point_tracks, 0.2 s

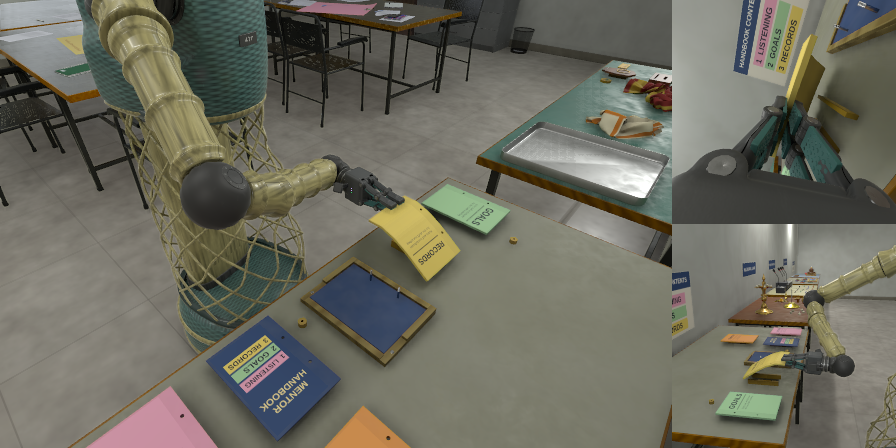R 140 -47 965, 67 45 -59, 1 79 61, 6. Base. Camera 653, 0 -79 -61
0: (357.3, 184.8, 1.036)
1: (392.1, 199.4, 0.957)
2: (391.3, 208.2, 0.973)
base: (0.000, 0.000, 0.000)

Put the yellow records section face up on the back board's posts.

0: (347.7, 190.6, 1.006)
1: (382.6, 202.1, 0.922)
2: (382.7, 209.4, 0.933)
